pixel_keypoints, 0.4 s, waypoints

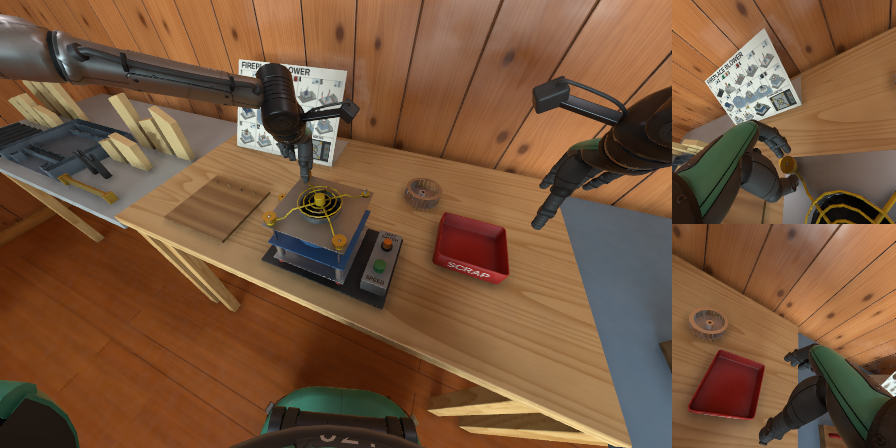R 351 -38 376, 1 66 75, 63 -59 51, 96, tips 15 -12 123, 21 106 124, 4 106 125, -13 107 122, -28 104 102. L -70 -125 524, 0 65 76, 5 76 -65, 33, tips 15 -23 125, 23 -70 125, 6 -71 125, -10 -41 65, -22 -39 59. Base. Head 4 41. Camera 482, -1 -66 -75

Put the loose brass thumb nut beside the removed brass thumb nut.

R771362502700495501711439501 L462343503463427515476412493t500500500m500500500r500501501l500500500 B500500500
